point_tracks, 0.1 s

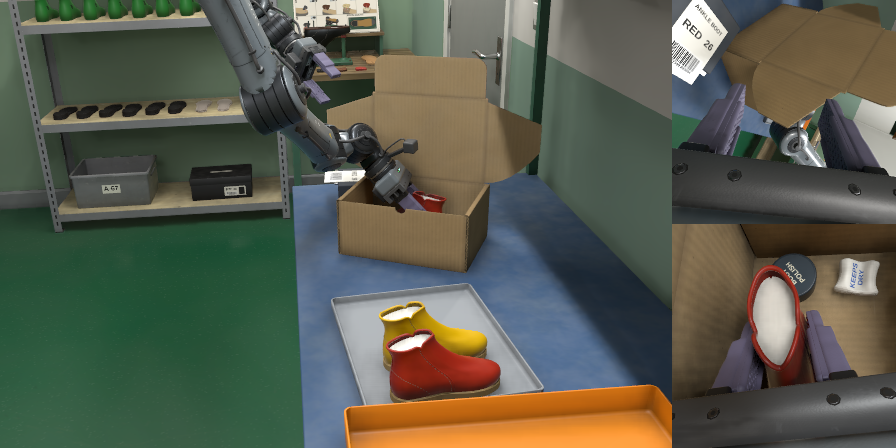R 189 -22 1545, 70 70 13, -23 39 -89, 40. L -19 -321 1696, 60 71 -37, 33 -64 -70, 68. Base. Camera 653, -4 -92 -39
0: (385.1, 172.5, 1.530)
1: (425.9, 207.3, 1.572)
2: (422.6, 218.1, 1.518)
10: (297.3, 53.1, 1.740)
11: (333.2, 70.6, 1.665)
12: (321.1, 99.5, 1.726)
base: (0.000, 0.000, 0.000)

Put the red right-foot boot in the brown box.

0: (385.2, 172.3, 1.529)
1: (426.2, 206.3, 1.577)
2: (422.3, 218.9, 1.514)
10: (297.4, 53.0, 1.740)
11: (333.2, 70.6, 1.665)
12: (321.1, 99.5, 1.726)
